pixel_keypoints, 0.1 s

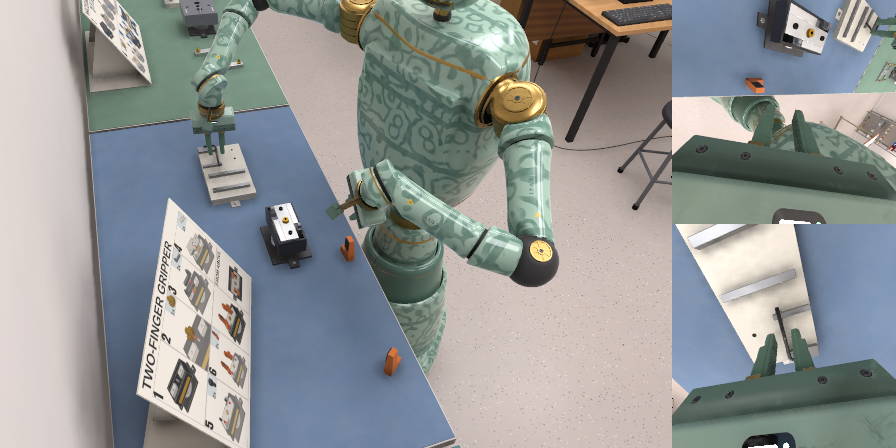R -333 -207 1552, -6 71 70, -96 14 -23, 21. L 37 -34 1215, -24 18 95, -23 -96 13, 25. Base. Camera 1040, 7 -70 -71

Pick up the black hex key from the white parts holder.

R377337504389390504374393504 L532456500 B500500500
